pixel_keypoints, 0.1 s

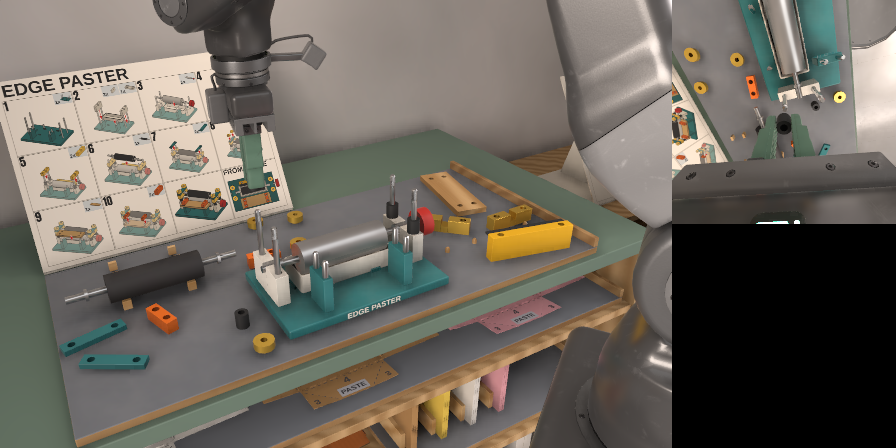R -105 -63 773, 4 88 48, 30 44 -84, 17. Base. Camera 1319, -4 -88 -48

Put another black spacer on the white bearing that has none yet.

R408296505417429496419438514
